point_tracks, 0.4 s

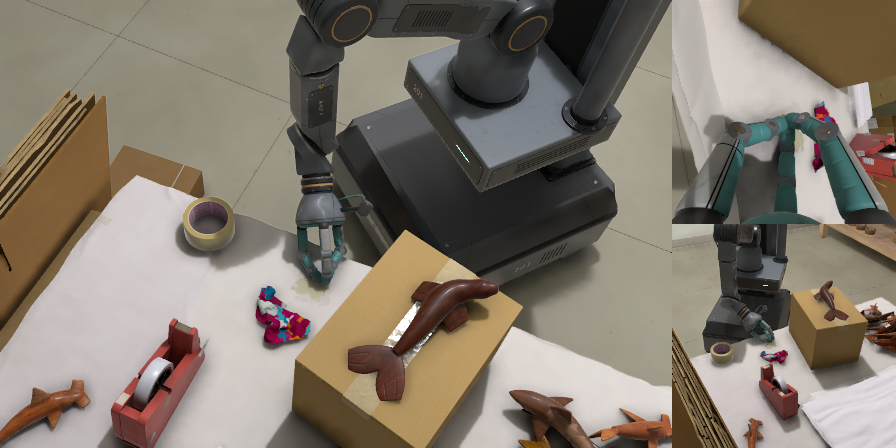R -20 92 1477, 9 100 2, -78 8 -62, 0, tips 0 -4 144, 8 5 148, -4 8 147. Camera 1708, 7 -53 -84
0: (318.3, 208.3, 1.475)
1: (328.4, 272.7, 1.484)
2: (319.9, 274.0, 1.471)
3: (0.000, -0.004, 0.144)
4: (0.008, 0.005, 0.148)
5: (-0.004, 0.008, 0.147)

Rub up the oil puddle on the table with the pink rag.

0: (306.2, 205.3, 1.422)
1: (325.4, 270.6, 1.442)
2: (300.6, 274.8, 1.408)
3: (0.000, -0.026, 0.145)
4: (0.022, 0.014, 0.148)
5: (-0.021, 0.014, 0.147)
